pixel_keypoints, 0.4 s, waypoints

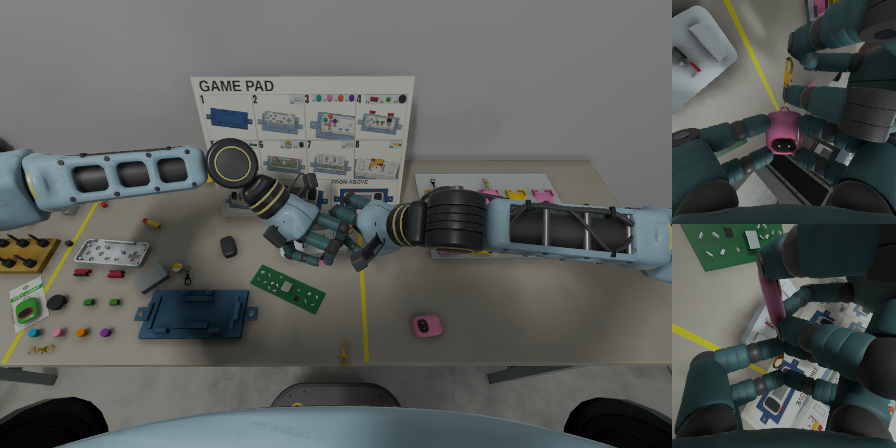R 14 10 526, -59 5 81, -52 -79 -32, 0, tips 19 -7 108, 19 7 109, -19 6 109, -19 -6 109. L -5 59 492, 64 65 42, 64 -14 -75, 22, tips 19 20 107, 19 -19 107, -19 -18 107, -19 18 107. Base. Head 0 56. Camera 1318, 0 -56 -83

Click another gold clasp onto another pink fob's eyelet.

R554505495t500502499i500498499m500497498r500503498 L447480499501549511492550488t500491494i500515490m500513492r500486491 B500500500 E500500
